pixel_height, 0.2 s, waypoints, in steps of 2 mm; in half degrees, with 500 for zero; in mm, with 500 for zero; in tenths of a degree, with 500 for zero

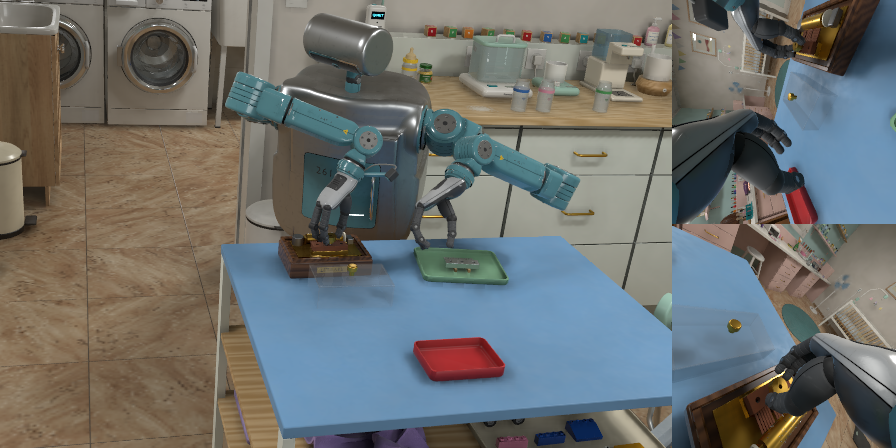R 63 789 1795, 1 100 -1, -71 0 -71, 30, tips 15 24 125, 24 69 126, 6 69 125. L 285 742 1700, 17 82 -54, 96 -1 28, 41, tips 15 -19 125, 24 -75 125, 6 -75 125. Base. Camera 1680, 4 39 92, 100 -9 0

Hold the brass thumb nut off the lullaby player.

R330234446500509501501t501499500i501499500m500500500 L436240470500500500500t500500500i499499501m500500500 B500500500
